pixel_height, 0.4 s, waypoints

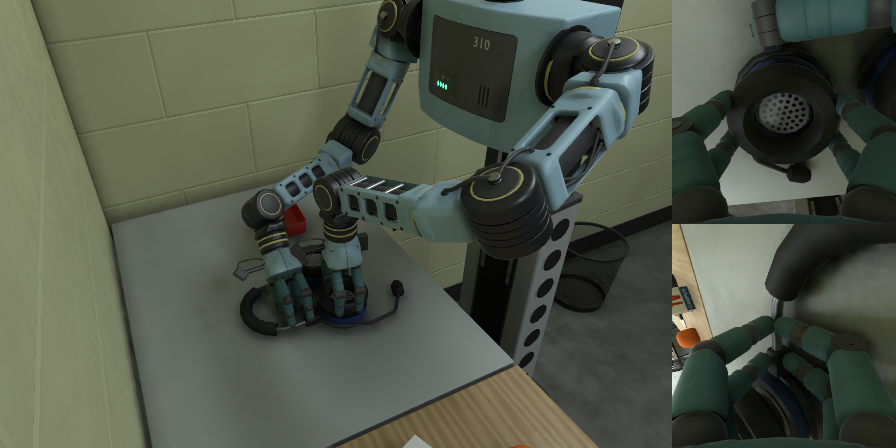R -94 688 701, 30 70 -65, -30 71 63, 0, tips 18 -14 131, 19 0 127, -19 6 130, -19 -19 131. L -8 648 728, 0 100 0, -26 0 97, 73, tips 19 44 131, 19 -45 132, -19 -45 132, -19 45 132. Base. Camera 705, -2 56 83, 100 3 0

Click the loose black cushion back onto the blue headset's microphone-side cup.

R298319012501500500500t500506498i500500499m501494497r501508498 L342298037500500500486t500473496i500541492m500542490r500459492 B500500500
